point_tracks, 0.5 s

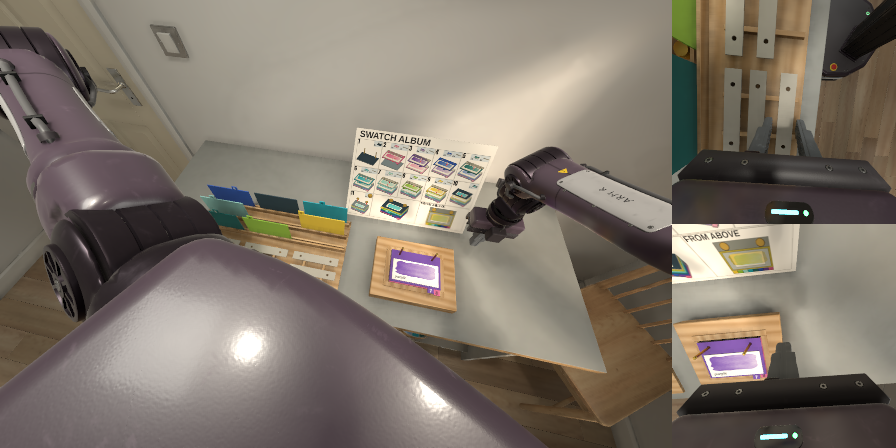R 385 47 674, 1 52 85, 98 17 -11, 0. L -423 106 749, 25 55 79, -21 83 -51, 33. Base. Head 39 58. Camera 752, 0 -53 -85
0: (498.4, 216.3, 0.572)
1: (470.1, 239.2, 0.676)
2: (477.6, 240.5, 0.673)
10: (166.3, 237.6, 0.654)
11: (193.2, 265.2, 0.735)
12: (201.8, 249.6, 0.762)
base: (0.000, 0.000, 0.000)
head: (0.674, 1.014)

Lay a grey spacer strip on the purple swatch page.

0: (498.5, 216.3, 0.572)
1: (470.2, 239.2, 0.675)
2: (477.7, 240.5, 0.673)
10: (169.7, 240.9, 0.663)
11: (196.0, 267.8, 0.744)
12: (204.3, 252.3, 0.771)
